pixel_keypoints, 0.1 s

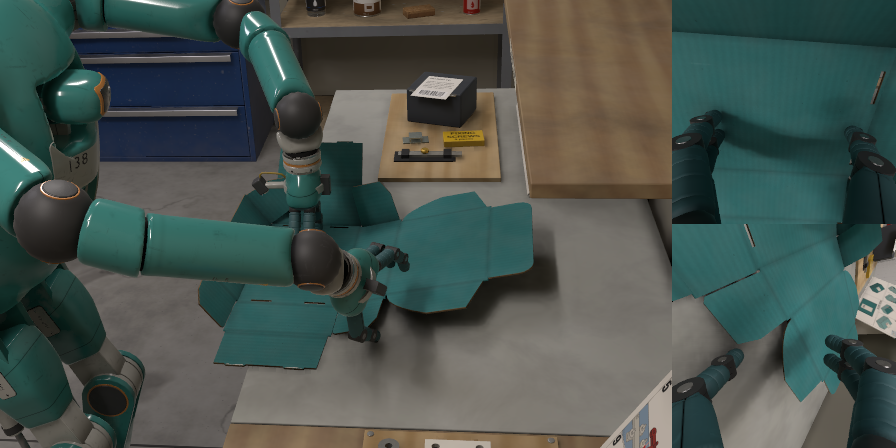R 69 106 1333, 42 27 87, 31 -94 14, 90, tips 0 -54 145, 12 53 147, -12 53 147. L -43 39 1548, 6 87 48, 15 -49 86, 126, tips 0 77 144, 12 -75 146, -12 -75 146. Base. Camera 1602, -6 -87 -49

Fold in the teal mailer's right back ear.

R516571516537655514561543515t500500501m500500500 L467449505481514503465578507t500491504i500501501m500501501
